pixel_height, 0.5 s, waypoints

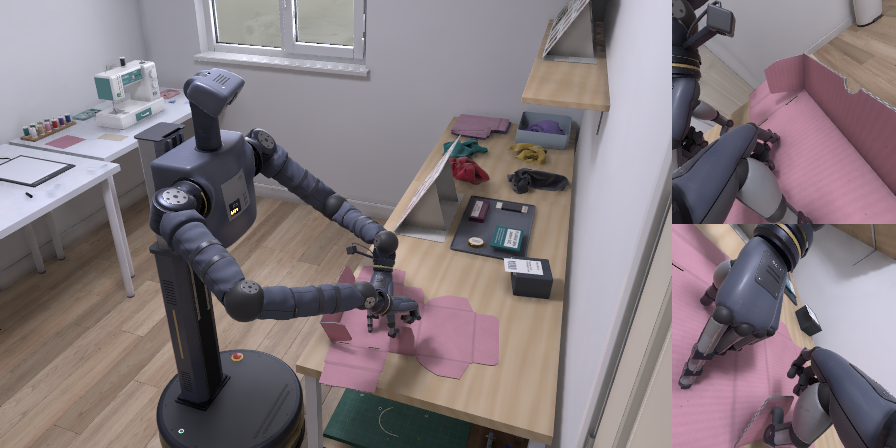R 186 1031 1215, 33 94 -7, 69 -19 70, 28, tips 20 18 106, 16 77 107, 6 44 74, -10 40 66, -21 39 60. L 104 1073 1323, 1 100 0, 22 -1 97, 76, tips 16 15 121, 16 -109 122, 6 -44 75, -10 -40 66, -21 -39 60. Base. Camera 1085, 0 50 87, 100 1 0

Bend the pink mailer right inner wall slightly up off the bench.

R389332081503477518501t497499500i500500500m500499500r499500499l500500500 L373319000500502500485t490492501i503496498m500500500r499500501l501500501 B500500500
